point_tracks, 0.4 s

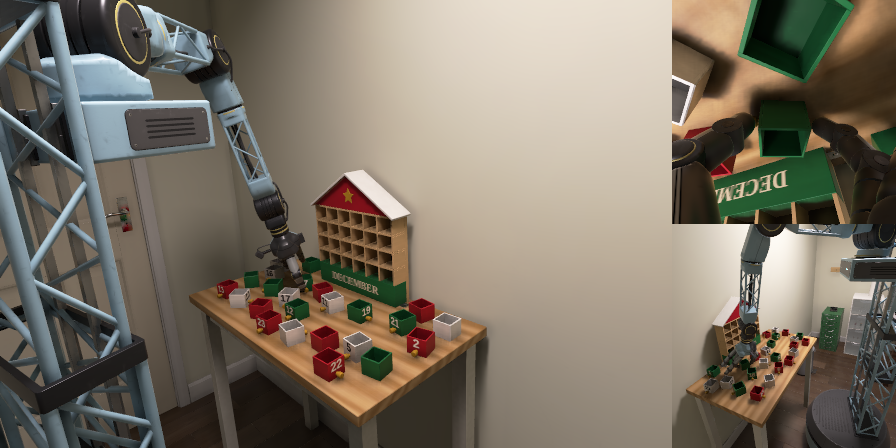R -124 187 1402, 32 89 34, -20 -29 94, 61, tips 0 -43 176, 30 122 159, 0 41 178, -30 123 158. Camera 562, -7 -97 -25
0: (286.0, 247.4, 1.362)
1: (300.1, 282.9, 1.365)
2: (297.3, 273.1, 1.440)
3: (0.000, -0.043, 0.176)
4: (0.030, 0.122, 0.159)
5: (0.000, 0.041, 0.178)
6: (-0.030, 0.123, 0.158)

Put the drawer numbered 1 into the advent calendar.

0: (284.4, 237.0, 1.358)
1: (298.3, 272.6, 1.362)
2: (296.0, 263.2, 1.437)
3: (0.000, -0.042, 0.176)
4: (0.030, 0.125, 0.157)
6: (-0.030, 0.124, 0.157)
